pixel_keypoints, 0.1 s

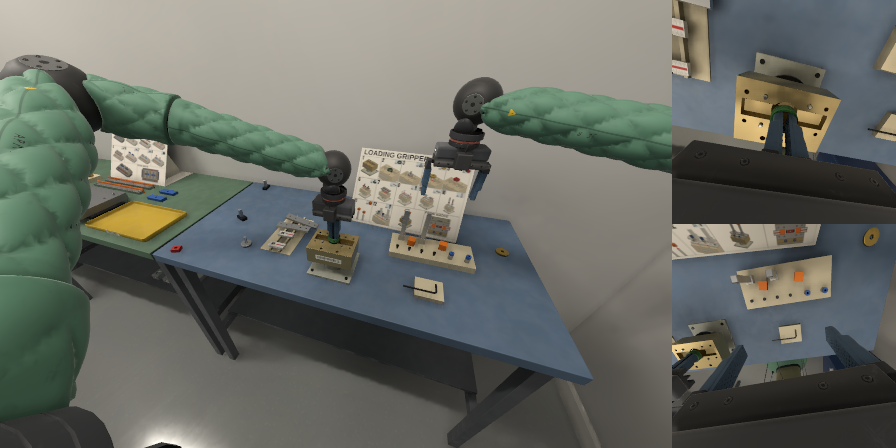R 292 -83 585, 0 81 58, 97 13 -19, 110. L -6 32 674, 0 81 59, 95 18 -25, 6. Base. Camera 546, 0 -81 -58

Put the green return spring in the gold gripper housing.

R625382500 L497466505502518503492515507
